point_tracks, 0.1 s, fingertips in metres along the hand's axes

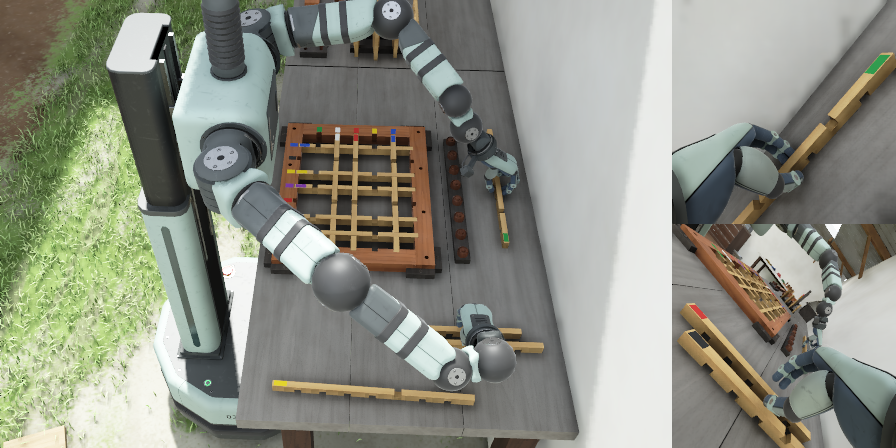R 243 203 1287, 0 42 91, 4 -91 42, 17, tips 13 24 104, 20 54 105, 5 55 106, -8 34 55. L 378 -81 1583, 1 65 76, -100 -2 4, 17, tips 12 -25 104, 20 -54 105, 6 -54 105, -8 -34 56. Base. Camera 1160, 1 -65 -76
0: (475.2, 311.1, 1.178)
1: (463.6, 339.9, 1.279)
2: (462.8, 320.7, 1.294)
3 thumb: (0.013, 0.024, 0.104)
4 index: (0.020, 0.054, 0.105)
5 middle: (0.005, 0.055, 0.106)
6 ring: (-0.008, 0.034, 0.055)
10: (506.4, 150.3, 1.493)
11: (489.3, 188.0, 1.584)
12: (505.2, 188.4, 1.583)
13 thumb: (0.012, -0.025, 0.104)
14 index: (0.020, -0.054, 0.105)
15 middle: (0.006, -0.054, 0.105)
16 ring: (-0.008, -0.034, 0.056)
base: (0.000, 0.000, 0.000)

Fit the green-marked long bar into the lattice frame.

0: (475.2, 311.0, 1.178)
1: (463.6, 339.9, 1.279)
2: (462.8, 320.7, 1.294)
3 thumb: (0.012, 0.025, 0.104)
5 middle: (0.005, 0.054, 0.106)
6 ring: (-0.008, 0.034, 0.056)
10: (506.3, 150.4, 1.492)
11: (489.8, 188.1, 1.584)
12: (504.4, 188.5, 1.582)
13 thumb: (0.013, -0.028, 0.104)
14 index: (0.020, -0.052, 0.105)
15 middle: (0.006, -0.051, 0.105)
